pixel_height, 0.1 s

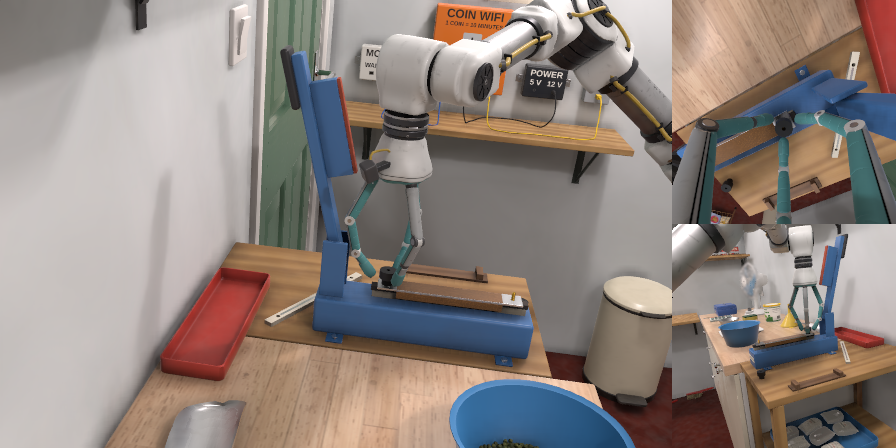R 110 451 911, 0 100 0, -41 0 91, 34, tips 0 -23 199, 20 12 199, -20 11 200. Camera 545, 3 39 92, 100 -8 0

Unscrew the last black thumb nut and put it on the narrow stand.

R387271093500500500499i499500500m501499500
